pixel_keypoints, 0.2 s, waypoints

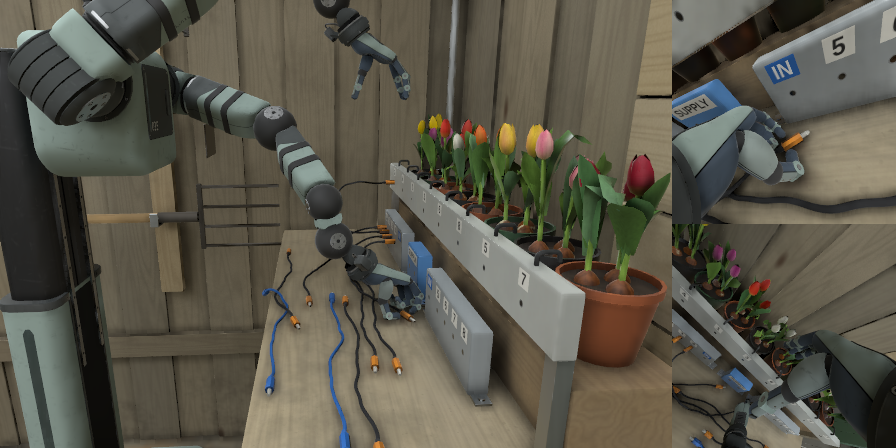R 88 -264 942, 0 97 26, 100 -2 6, 81, tips 13 -10 103, 18 89 104, 3 90 105, -11 90 102. L 132 177 874, 26 96 -8, -88 20 -44, 12, tips 14 -22 91, 14 -57 92, 5 -36 63, -9 -34 55. Base. Camera 1198, -1 -97 -26

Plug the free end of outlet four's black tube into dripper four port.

R543212500518306500566306500 L551549501562644502573637499t500496500i500505500m500499499r500499498 B500500500
